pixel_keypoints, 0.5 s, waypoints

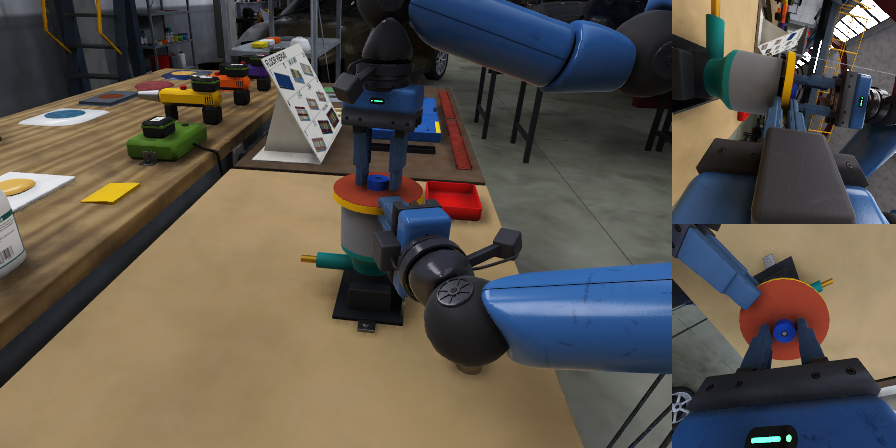R 59 -64 639, -1 90 45, -93 -17 33, 37. L 70 -16 593, -19 -44 88, 1 -90 -45, 10. Base. Camera 416, 1 -90 -44

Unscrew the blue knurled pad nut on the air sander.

R546295500544432501539424499 L587551500554469504553491496 B500500500
